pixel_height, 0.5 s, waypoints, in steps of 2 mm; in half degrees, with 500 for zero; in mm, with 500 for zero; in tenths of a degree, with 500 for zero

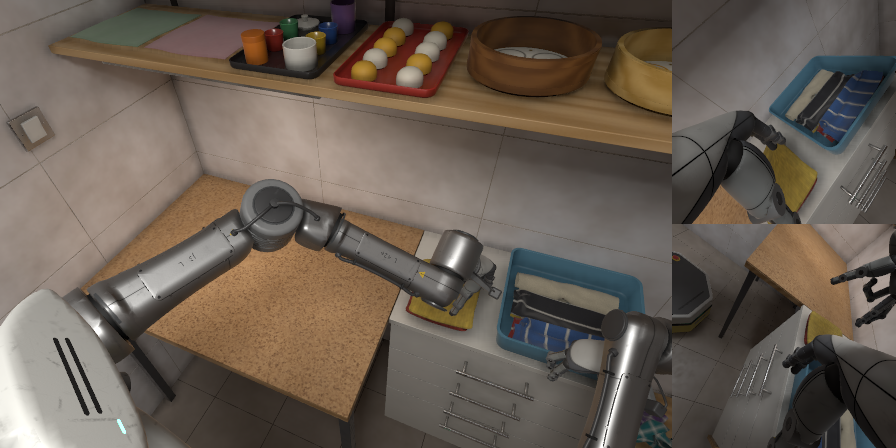R 453 823 362, 28 96 -4, -75 25 62, 104, tips 9 -10 133, 26 112 135, 7 113 136, -11 43 71. L 266 783 556, -6 100 -5, -70 -8 -71, 104, tips 9 10 133, 26 -111 135, 7 -113 136, -11 -43 71. Base. Camera 1806, -4 69 72, 100 5 0

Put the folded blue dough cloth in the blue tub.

done
